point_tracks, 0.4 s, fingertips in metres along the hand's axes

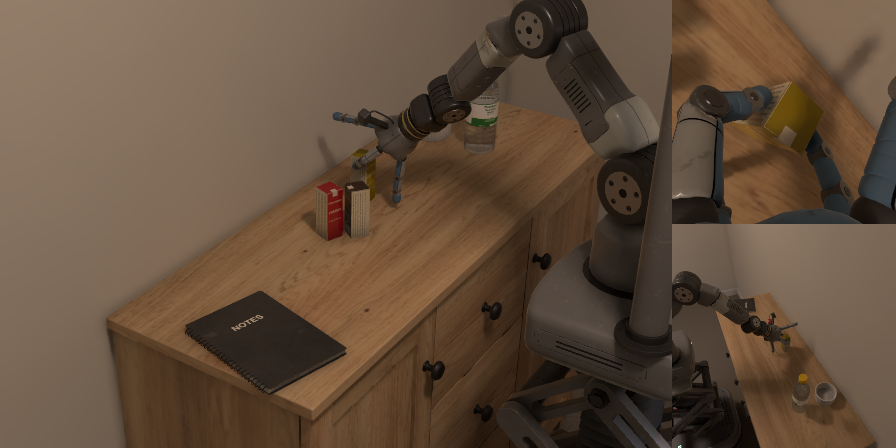R 52 -117 2051, -62 42 67, 52 -42 74, 30, tips 0 -20 123, 93 0 111, 0 23 123, -92 0 112. Camera 1807, 0 -87 -50
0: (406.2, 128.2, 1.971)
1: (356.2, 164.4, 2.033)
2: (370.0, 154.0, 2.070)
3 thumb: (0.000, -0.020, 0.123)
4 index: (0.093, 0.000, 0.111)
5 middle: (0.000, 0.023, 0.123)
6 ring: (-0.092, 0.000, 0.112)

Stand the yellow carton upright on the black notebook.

0: (406.8, 111.1, 1.955)
1: (358.2, 146.9, 2.021)
2: (367.4, 139.8, 2.047)
3 thumb: (0.000, -0.013, 0.120)
4 index: (0.085, 0.000, 0.117)
5 middle: (0.000, 0.013, 0.119)
6 ring: (-0.086, 0.000, 0.117)
